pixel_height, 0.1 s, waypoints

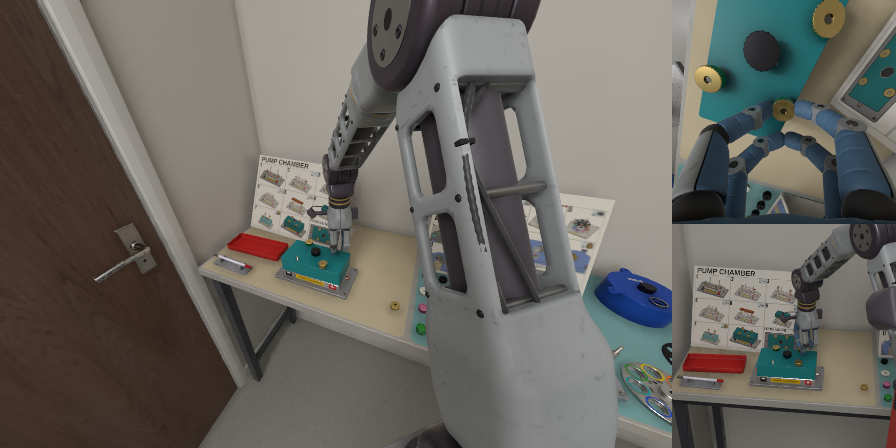R 9 442 554, 0 100 0, -7 0 100, 19, tips 19 -17 147, 18 18 146, -18 6 142, -18 -6 142. Base. Head -18 33. Camera 541, 0 54 84, 100 0 0

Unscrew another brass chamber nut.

R337244100500442499486t500514495i500482493m500496498r500504498 B500500500 E501500
